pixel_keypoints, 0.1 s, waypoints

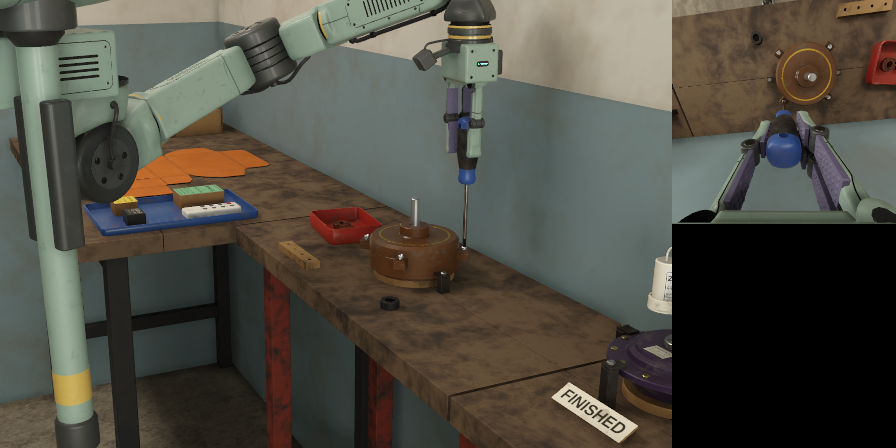R 196 -122 1342, 2 96 28, -32 -26 91, 31. Base. Camera 1282, 0 -96 -28

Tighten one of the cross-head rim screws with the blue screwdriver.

R632254499636379503623372496 B500500500
